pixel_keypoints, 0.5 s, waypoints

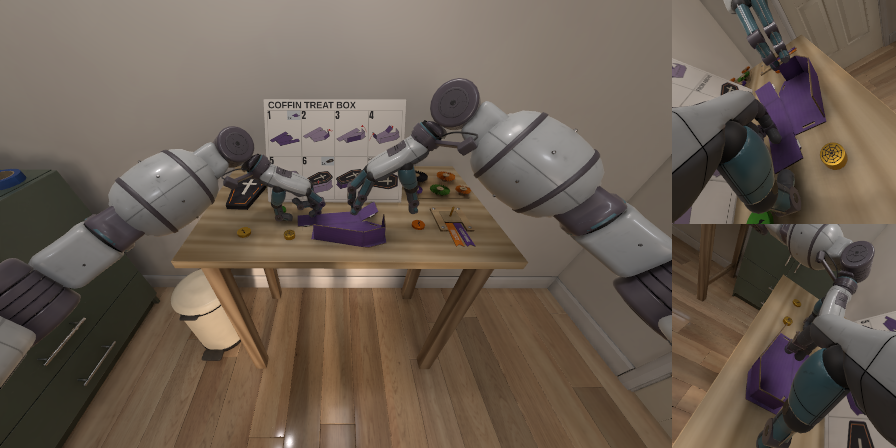R 116 -41 592, 3 77 64, -100 -1 6, 119, tips 22 -13 152, 30 129 154, 6 128 154. L -99 -17 698, 12 75 65, -99 16 0, 27, tips 24 -25 133, 25 -91 135, 8 -54 93. Base. Head 0 40. Camera 444, 0 -77 -64

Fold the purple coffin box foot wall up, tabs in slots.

R551418525567484524524483521t499520502i500484501m500483500 L455436500456492500474488500t500500500i500500500m500500500 B500500500 E499500
